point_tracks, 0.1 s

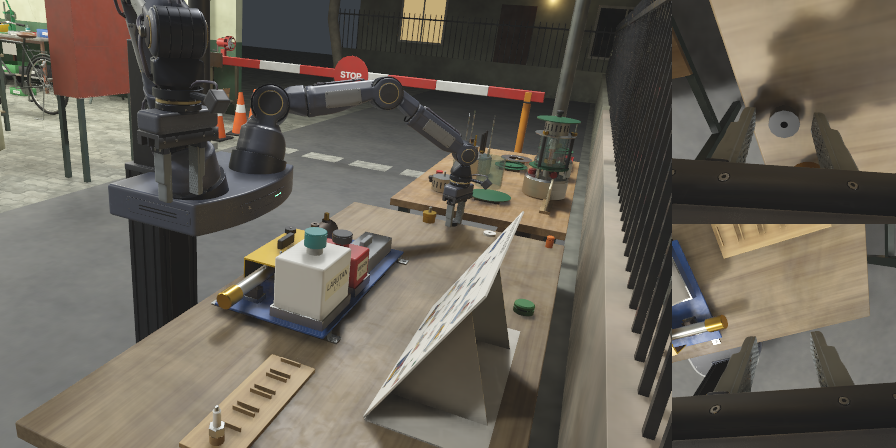R -233 -52 827, -7 94 35, -56 25 -79, 48. L 380 -10 1767, -8 94 34, -66 21 -72, 51. Base. Camera 592, 7 -94 -35
0: (177.9, 108.5, 0.785)
1: (197.3, 184.4, 0.854)
2: (162.0, 193.3, 0.800)
10: (458.6, 184.1, 1.725)
11: (447.1, 222.2, 1.741)
12: (458.4, 217.7, 1.792)
base: (0.000, 0.000, 0.000)

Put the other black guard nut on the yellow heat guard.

0: (177.9, 108.5, 0.785)
1: (197.4, 184.4, 0.853)
2: (162.0, 193.4, 0.800)
10: (458.6, 184.0, 1.725)
11: (447.9, 221.8, 1.744)
12: (457.8, 217.8, 1.789)
